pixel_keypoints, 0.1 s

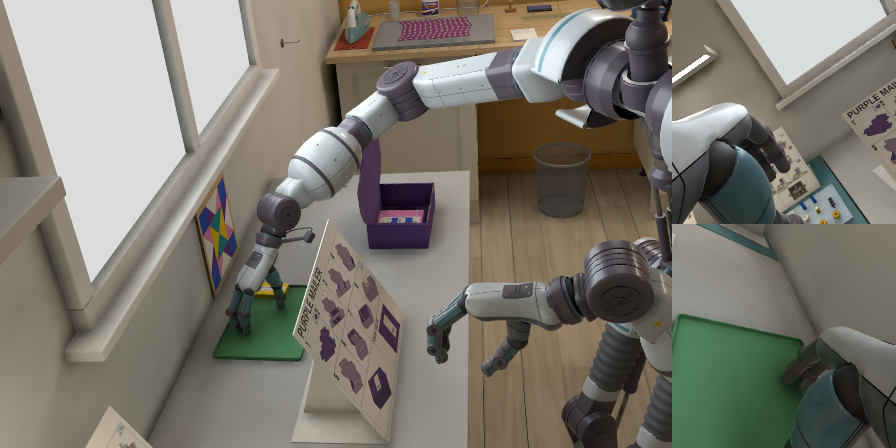R -176 218 1924, 10 88 47, -68 41 -61, 97, tips 21 -2 153, 30 116 155, 6 116 155. L 192 191 1172, -31 78 54, 92 38 -3, 50, tips 21 -23 153, 30 -93 154, 6 -93 154. Base. Camera 1941, -11 -87 -48

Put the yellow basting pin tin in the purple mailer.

R415574499438622498405655500t500502500i500500500m500501500 L663604500653708500605679500t500500501i500500500 B500500500
